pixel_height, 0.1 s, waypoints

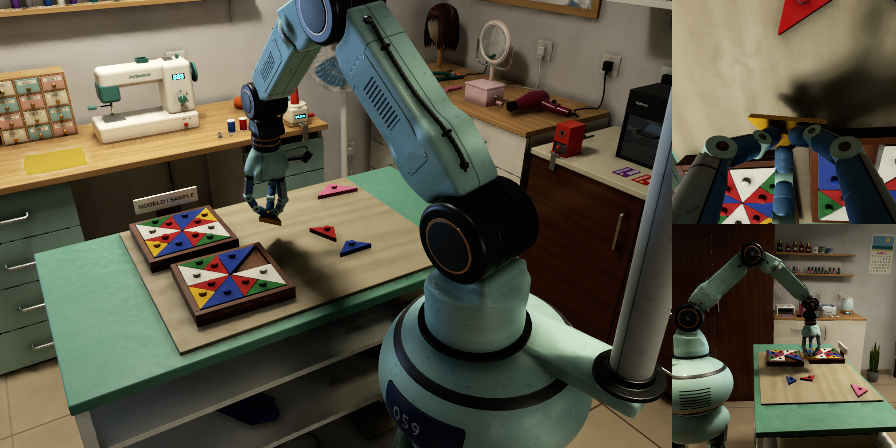R -156 577 1140, -4 100 7, -15 6 -99, 9, tips 0 -12 147, 11 7 147, -10 6 146. Base. Camera 672, -1 48 88, 100 1 0

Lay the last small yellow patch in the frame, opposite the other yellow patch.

R256227091499493499491t500506497i494496497m505497497 B500500500
